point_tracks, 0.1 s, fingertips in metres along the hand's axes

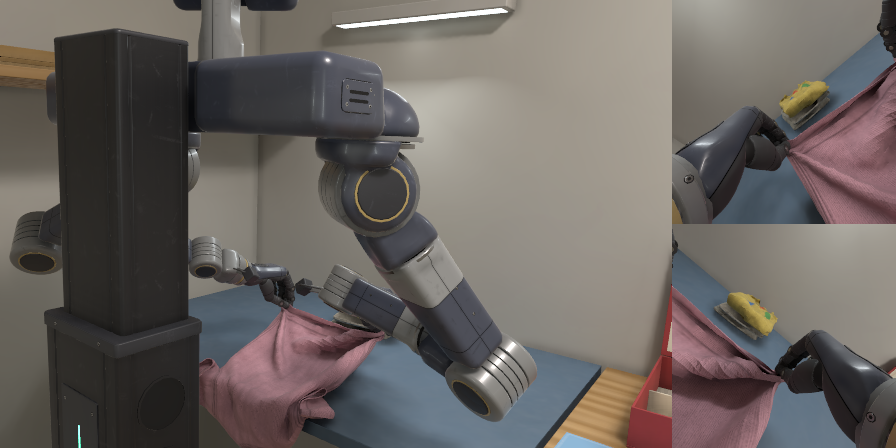R 82 216 1168, 17 82 54, 42 -56 72, 0, tips 12 51 120, 21 51 124, 4 58 127, -13 49 121, -27 50 109. L -117 187 1302, 30 85 44, -67 51 -53, 0, tips 17 -51 119, 17 -59 125, 4 -54 123, -12 -53 122, -27 -54 110. Base. Camera 484, 4 -99 -16
0: (366.6, 283.7, 1.103)
1: (373.1, 332.0, 1.161)
2: (376.7, 325.3, 1.175)
3 thumb: (0.012, 0.051, 0.120)
4 index: (0.021, 0.051, 0.124)
5 middle: (0.004, 0.058, 0.127)
6 ring: (-0.013, 0.049, 0.121)
7 little: (-0.027, 0.050, 0.109)
10: (265.1, 261.9, 1.250)
11: (280.5, 307.5, 1.297)
12: (286.8, 302.3, 1.308)
13 thumb: (0.017, -0.051, 0.119)
14 index: (0.017, -0.059, 0.125)
15 middle: (0.004, -0.054, 0.123)
16 ring: (-0.012, -0.053, 0.122)
17 little: (-0.027, -0.054, 0.110)
base: (0.000, 0.000, 0.000)

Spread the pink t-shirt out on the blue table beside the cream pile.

0: (368.6, 284.2, 1.112)
1: (374.6, 333.0, 1.167)
2: (378.3, 326.5, 1.181)
3 thumb: (0.019, 0.072, 0.107)
4 index: (0.020, 0.037, 0.117)
5 middle: (0.004, 0.045, 0.120)
6 ring: (-0.013, 0.048, 0.122)
10: (269.0, 262.8, 1.259)
11: (283.1, 308.6, 1.305)
12: (289.4, 303.6, 1.315)
13 thumb: (0.019, -0.069, 0.108)
14 index: (0.019, -0.039, 0.117)
15 middle: (0.004, -0.049, 0.121)
16 ring: (-0.012, -0.054, 0.122)
